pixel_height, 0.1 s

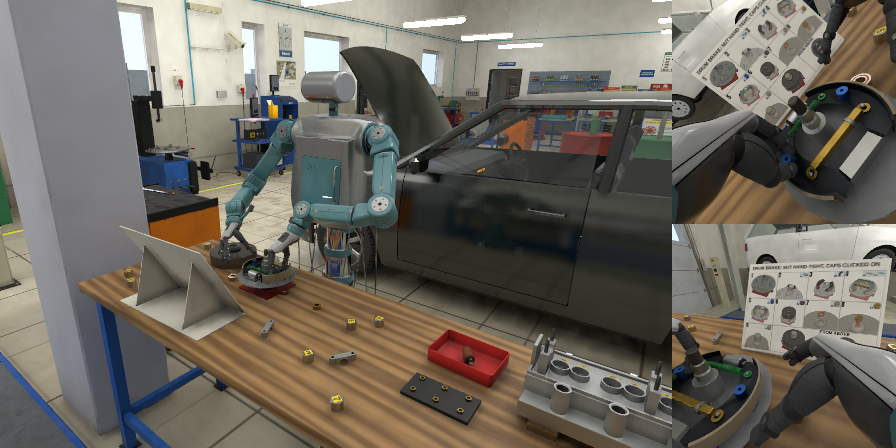R -361 612 1492, 52 74 -42, -62 0 -78, 96, tips 15 -12 123, 24 106 124, 7 106 125. L -197 623 1391, 0 100 0, 76 0 65, 8, tips 14 -36 124, 24 -59 125, 6 -59 125. Base. Camera 715, 0 31 95, 100 -1 0

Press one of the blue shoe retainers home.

Rt500500500i500499500m500500500 L279267093500500500502t500502500i500500500m500498500
